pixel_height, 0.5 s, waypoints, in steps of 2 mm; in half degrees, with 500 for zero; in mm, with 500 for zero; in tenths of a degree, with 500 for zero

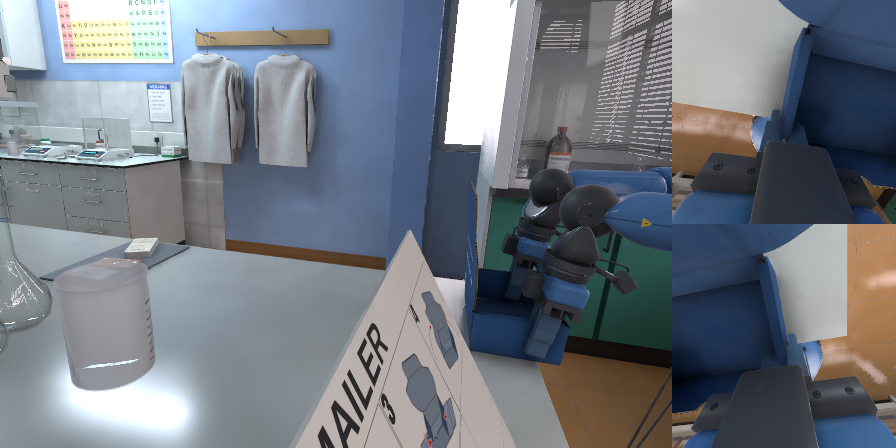R 377 339 753, -17 98 5, 25 0 97, 13. L 325 338 550, -17 99 4, 26 1 97, 13. Base. Camera 1167, 1 26 96, 100 -3 0

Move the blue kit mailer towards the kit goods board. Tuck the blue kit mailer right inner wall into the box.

R501270431500502500488 L515315431501503500488 B500500500
